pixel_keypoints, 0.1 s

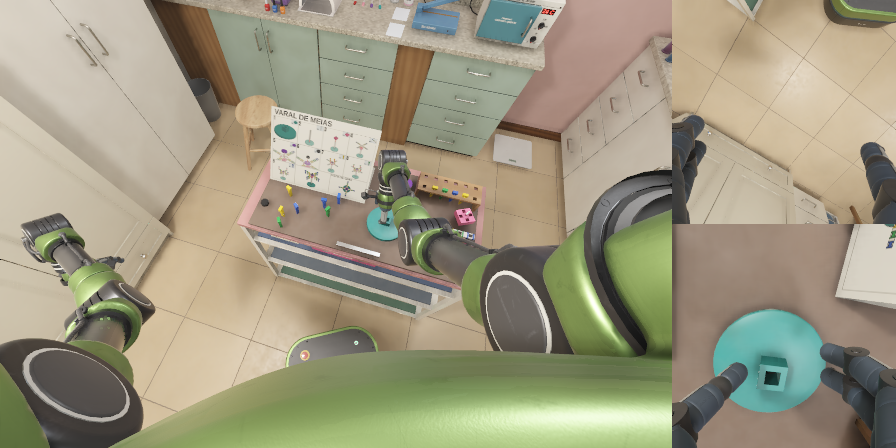R 167 -49 1048, -2 34 94, 2 -94 34, 61, tips 0 -40 146, 12 38 147, -12 38 147. L -668 179 838, 0 44 90, 22 88 -43, 126, tips 0 75 145, 12 -74 147, -12 -74 147. Base. Camera 1020, 0 -44 -90

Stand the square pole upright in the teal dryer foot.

R543469500537500503538478497t500512500i500488500m500488500 L245570500275624500281553500 B500500500
